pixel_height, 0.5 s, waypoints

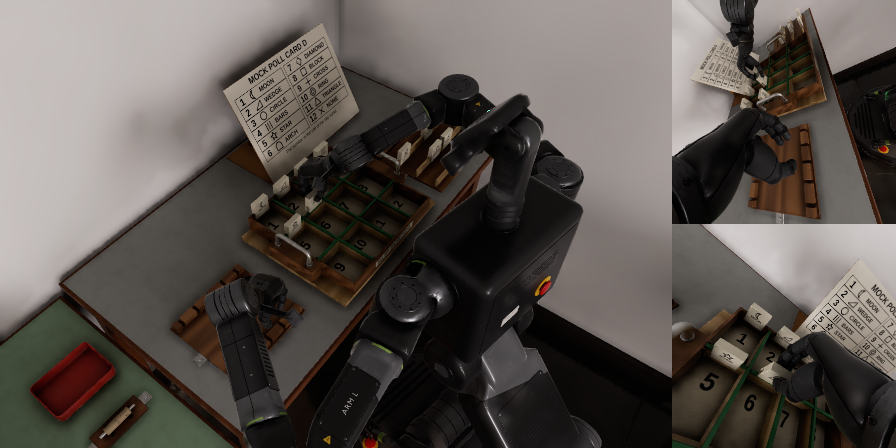R -53 1041 960, -2 100 1, -80 -2 60, 10, tips 16 34 124, 24 59 126, 6 59 125, -10 43 56, -22 42 51. L -125 985 578, 0 100 0, -28 0 -96, 30, tips 15 -25 124, 24 -70 125, 7 -69 125, -10 -41 66, -22 -39 60. Base. Camera 1150, 0 77 64, 100 -1 0

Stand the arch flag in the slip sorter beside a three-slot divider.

R312196101500498499490t502511497i499494498m500496498r500499500l500500500 L271312165500500500501t500501500i500500500m500500500r500500499l500500500 B500500500
